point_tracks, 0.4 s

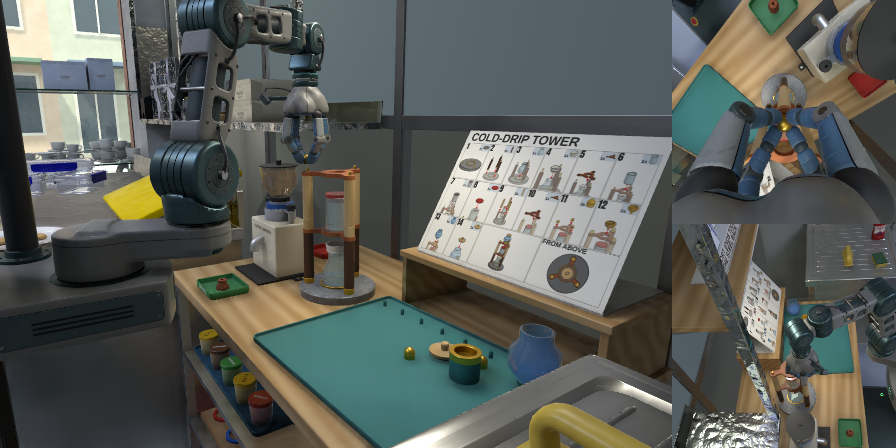R -70 -160 1119, 0 97 23, 80 -14 59, 15, tips 0 -17 156, 17 0 157, 0 17 156, -17 0 157. Base. Camera 1192, 0 -97 -23
0: (304.7, 103.4, 1.092)
1: (299.3, 155.9, 1.109)
2: (311.8, 155.1, 1.130)
3: (0.000, -0.017, 0.156)
4: (0.017, 0.000, 0.157)
5: (0.000, 0.017, 0.156)
6: (-0.017, 0.000, 0.157)
base: (0.000, 0.000, 0.000)

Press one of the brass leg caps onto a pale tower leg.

0: (304.8, 110.4, 1.095)
1: (302.1, 162.5, 1.116)
2: (309.3, 162.0, 1.128)
3: (0.000, -0.013, 0.154)
4: (0.009, 0.000, 0.153)
5: (0.000, 0.010, 0.152)
6: (-0.009, 0.000, 0.153)
